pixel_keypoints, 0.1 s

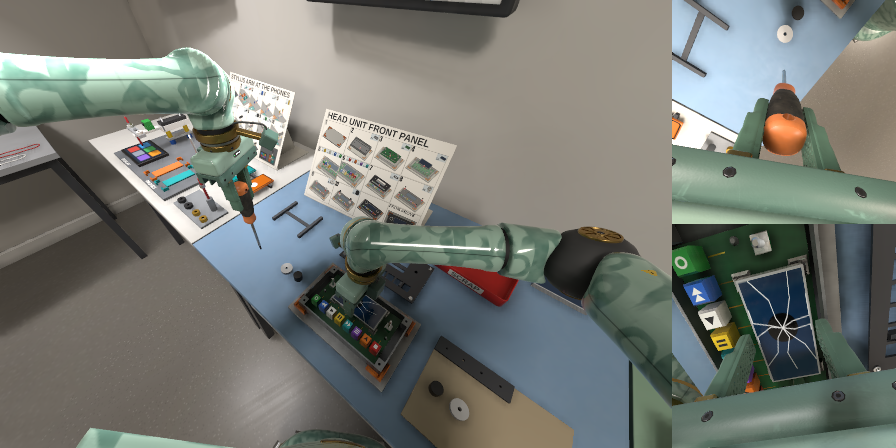R 52 175 554, 1 70 72, 65 -55 53, 61. L -192 -52 494, 1 69 72, -30 69 -66, 31. Base. Camera 572, 0 -69 -72

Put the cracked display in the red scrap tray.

R525570506 L386380499403466521409457479 B500500500
